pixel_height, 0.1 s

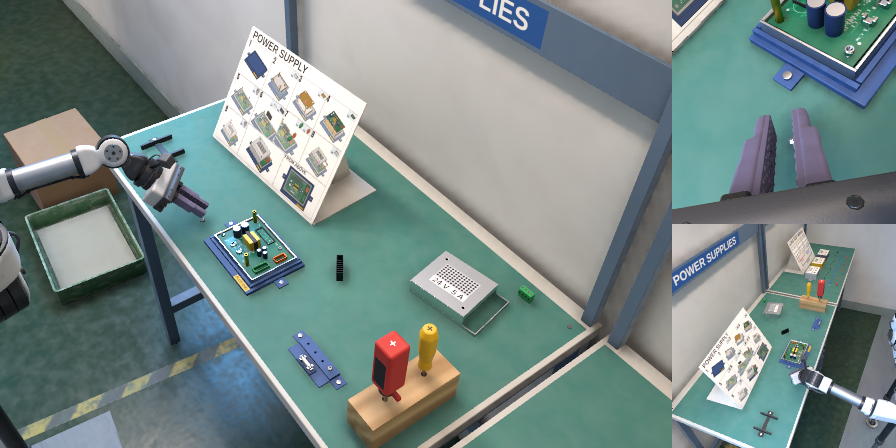R -298 1055 1133, 75 65 -8, -11 0 -99, 14. Base. Camera 1094, 0 70 72, 100 0 0

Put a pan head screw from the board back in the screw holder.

R201207039502500519500
